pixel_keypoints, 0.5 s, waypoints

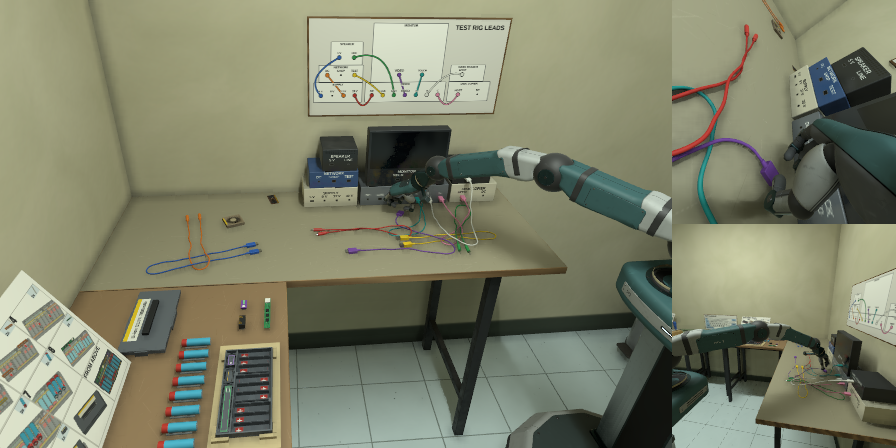R 222 -52 1646, 8 68 73, -90 -26 34, 14, tips 17 27 106, 17 67 107, 6 43 73. Base. Camera 1633, 2 -86 -51

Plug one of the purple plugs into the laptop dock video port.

R563448509568489505557485508t500499500i500501500m500500501 B500500500
